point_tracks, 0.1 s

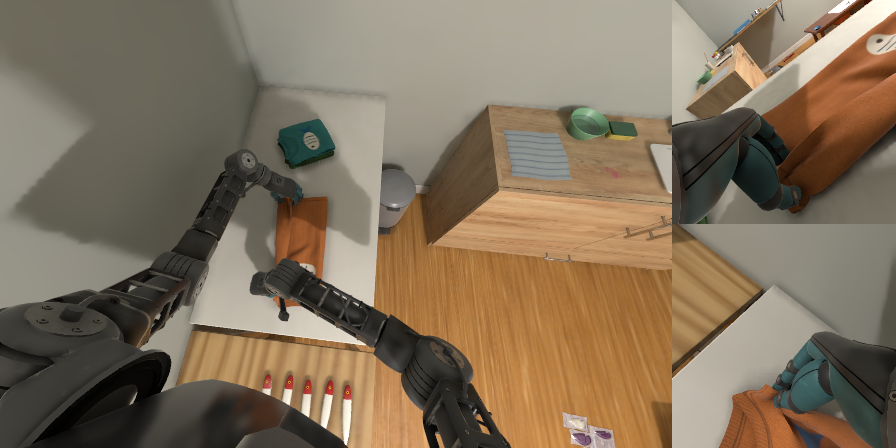R -191 207 780, 15 37 92, -98 -5 18, 0, tips 14 39 125, 22 51 126, 4 51 125, -13 47 121. L -168 -80 908, 2 36 93, -99 -9 5, 34, tips 15 -18 124, 21 -67 125, 4 -68 125, -12 -65 122. Base. Camera 834, 0 -36 -93
0: (255.6, 284.9, 0.670)
1: (275.8, 290.9, 0.778)
2: (269.6, 290.3, 0.782)
3: (0.014, 0.039, 0.125)
4: (0.022, 0.051, 0.126)
5: (0.004, 0.051, 0.125)
6: (-0.013, 0.047, 0.121)
10: (280.5, 183.5, 0.796)
11: (280.4, 199.9, 0.909)
12: (295.3, 201.2, 0.906)
13: (0.015, -0.018, 0.124)
14: (0.021, -0.067, 0.125)
15: (0.004, -0.068, 0.125)
16: (-0.012, -0.065, 0.122)
base: (0.000, 0.000, 0.000)

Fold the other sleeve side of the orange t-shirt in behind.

0: (255.7, 285.2, 0.670)
1: (275.9, 291.2, 0.778)
2: (269.7, 290.6, 0.781)
3: (0.019, 0.075, 0.107)
4: (0.018, 0.029, 0.115)
5: (0.004, 0.041, 0.120)
6: (-0.013, 0.048, 0.121)
10: (281.5, 184.3, 0.798)
11: (282.2, 200.8, 0.911)
12: (295.0, 202.0, 0.908)
13: (0.015, -0.022, 0.124)
14: (0.021, -0.062, 0.125)
15: (0.004, -0.064, 0.125)
16: (-0.012, -0.060, 0.122)
